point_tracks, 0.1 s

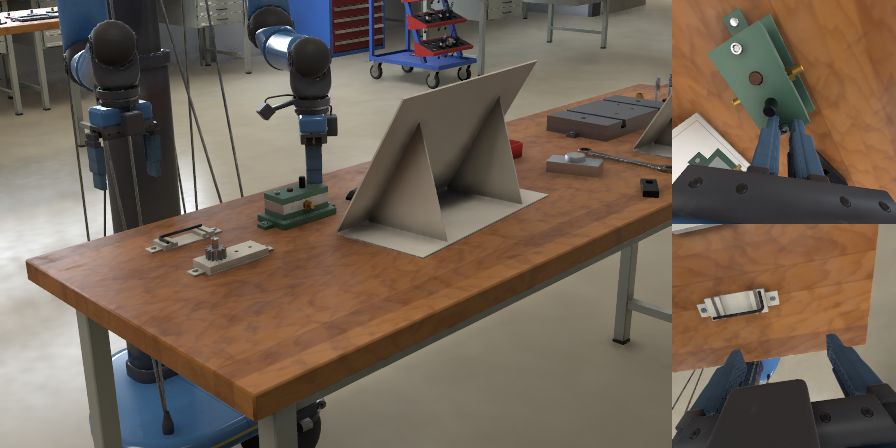R -356 -83 1554, 3 94 34, -72 25 -64, 94. L -41 -92 1724, 3 94 34, -7 -33 94, 15. Base. Camera 571, -3 -94 -34
0: (118.9, 105.1, 1.513)
1: (154.9, 167.3, 1.590)
2: (96.7, 181.7, 1.517)
10: (311.0, 112.4, 1.684)
11: (312.9, 172.0, 1.741)
12: (313.8, 177.2, 1.708)
base: (0.000, 0.000, 0.000)

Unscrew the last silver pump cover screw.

10: (311.3, 112.4, 1.685)
11: (316.9, 172.1, 1.740)
12: (309.2, 177.1, 1.711)
